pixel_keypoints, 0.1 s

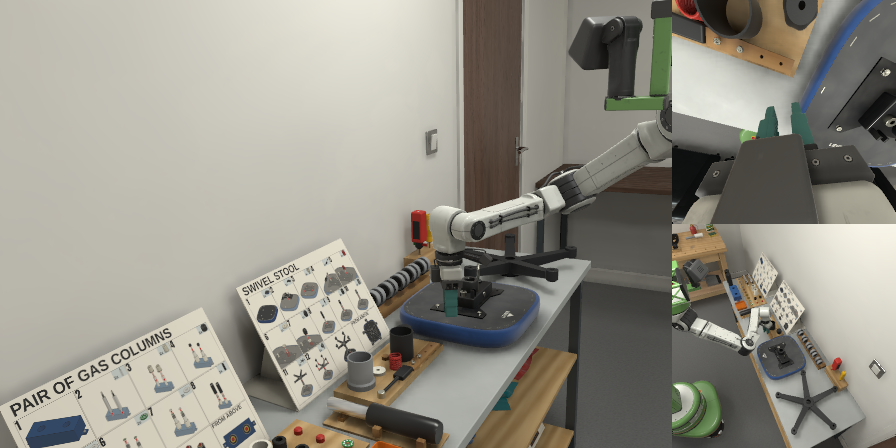R 285 213 1512, 7 97 25, 5 -25 97, 22. Base. Camera 729, -6 -97 -25

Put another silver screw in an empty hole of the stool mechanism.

R596569481598644482595633482 B500500500
